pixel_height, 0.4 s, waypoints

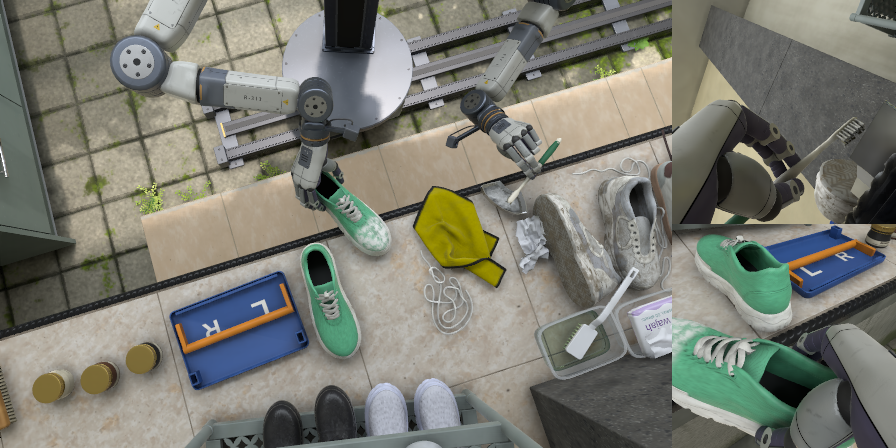R -9 1026 207, 41 86 -30, -59 0 -81, 57, tips 15 13 124, 20 85 126, 4 85 125, -12 83 121, -27 83 109. L 435 999 248, 60 -1 -80, 25 95 18, 6, tips 16 -34 124, 23 -56 126, 6 -54 123, -10 -43 56, -22 -42 51. Base. Camera 1066, 0 99 13, 100 0 0

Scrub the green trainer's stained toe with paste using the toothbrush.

R329191041500500500485t500528495i500486499m500491499r500495499l500500500 L535169084501499496494t501490497i499506498m500503499r500500500l500500501 B500500500
